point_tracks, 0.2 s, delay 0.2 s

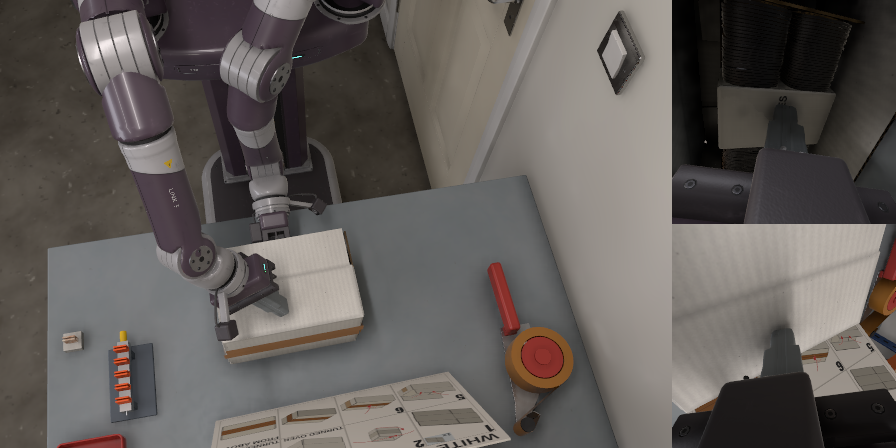R -92 133 1086, 51 43 75, 84 -45 -31, 0. L -95 105 1212, 17 98 -15, -7 16 99, 0. Base. Camera 1205, 1 -42 -91
0: (232.5, 277.6, 0.996)
1: (273.5, 307.1, 1.089)
2: (283.5, 302.0, 1.083)
10: (272.5, 216.7, 1.229)
11: (282.7, 281.5, 1.222)
12: (282.5, 280.7, 1.202)
base: (0.000, 0.000, 0.000)

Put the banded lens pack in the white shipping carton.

0: (232.2, 277.9, 1.000)
1: (272.9, 307.1, 1.093)
2: (282.9, 302.1, 1.087)
10: (272.7, 221.3, 1.229)
11: (283.4, 286.1, 1.218)
12: (283.2, 285.1, 1.199)
